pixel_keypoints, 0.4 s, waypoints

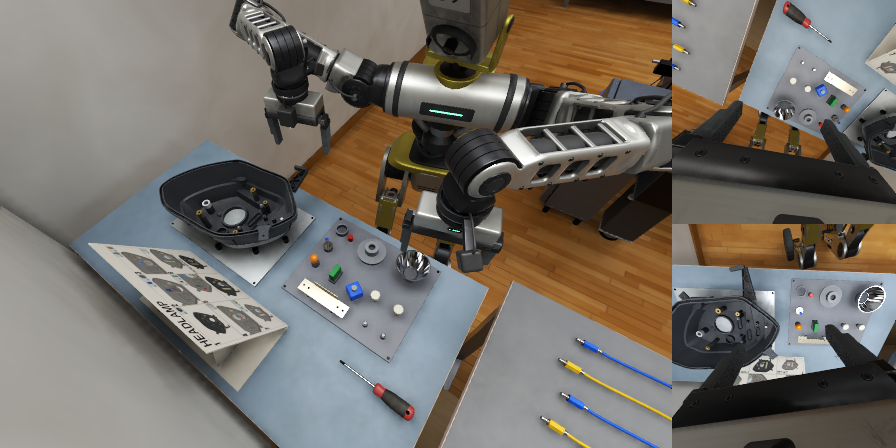R -78 -186 711, 6 56 82, 94 25 -25, 110. L 177 50 524, 6 56 82, -94 -25 24, 110. Base. Camera 836, -7 -57 -82

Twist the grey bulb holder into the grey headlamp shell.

R456307501440370501491386501 L620478501564527501642558501 B500500514
